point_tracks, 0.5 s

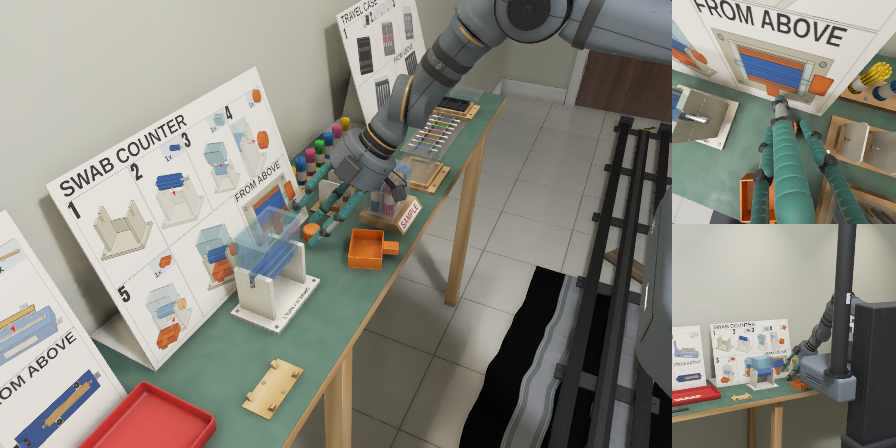R -53 2 998, -58 66 47, -44 -75 50, 54. Camera 636, -1 -80 -61
0: (344.9, 178.4, 0.942)
1: (314.7, 239.3, 0.980)
2: (298.1, 209.4, 1.017)

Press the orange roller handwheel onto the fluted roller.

0: (345.0, 178.4, 0.942)
1: (311.4, 233.5, 0.987)
2: (301.1, 215.0, 1.010)
